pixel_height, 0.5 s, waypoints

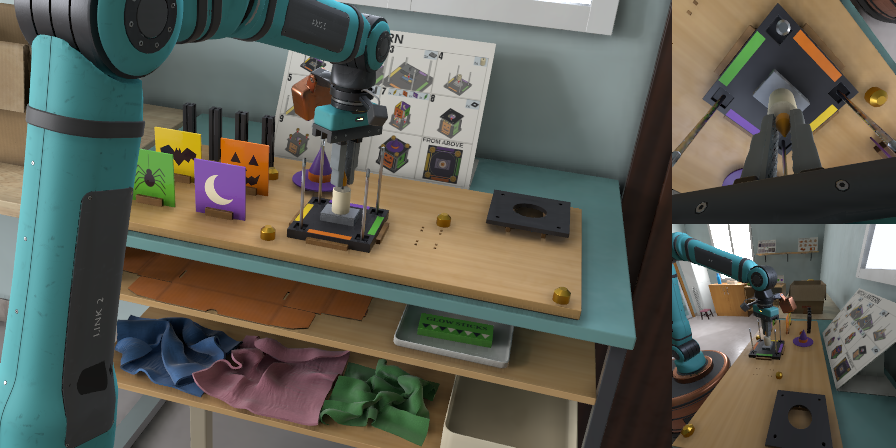R 44 497 1190, -3 100 -3, -76 -4 -65, 13. Camera 607, 3 44 90, 100 -7 0

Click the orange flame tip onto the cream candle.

R341182100500500500487
